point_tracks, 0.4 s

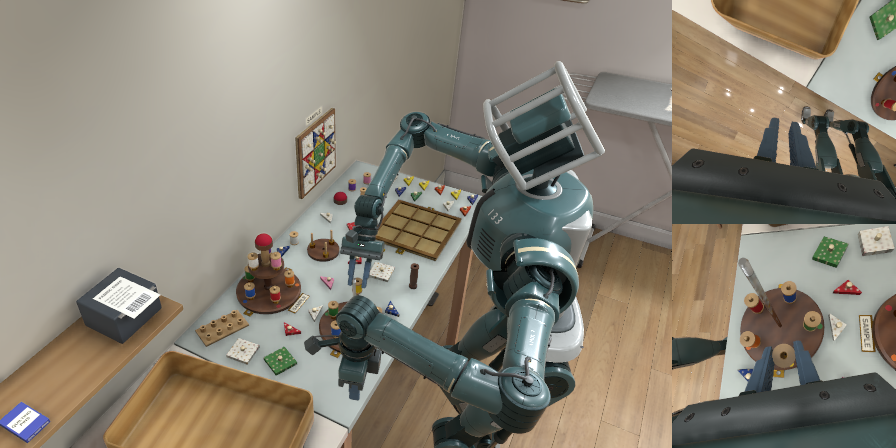R 59 160 1633, -14 99 10, -96 -16 22, 28. L 40 332 1195, 1 79 61, 23 -60 77, 15. Base. Camera 1241, -1 -79 -61
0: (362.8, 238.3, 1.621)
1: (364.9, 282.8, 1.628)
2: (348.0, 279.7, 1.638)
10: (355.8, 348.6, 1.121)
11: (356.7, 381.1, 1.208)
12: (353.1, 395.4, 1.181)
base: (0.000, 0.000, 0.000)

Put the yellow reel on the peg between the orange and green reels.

0: (362.6, 240.6, 1.620)
1: (360.5, 284.3, 1.630)
2: (352.8, 283.0, 1.634)
10: (355.8, 348.5, 1.121)
11: (356.7, 380.9, 1.208)
12: (353.1, 395.2, 1.181)
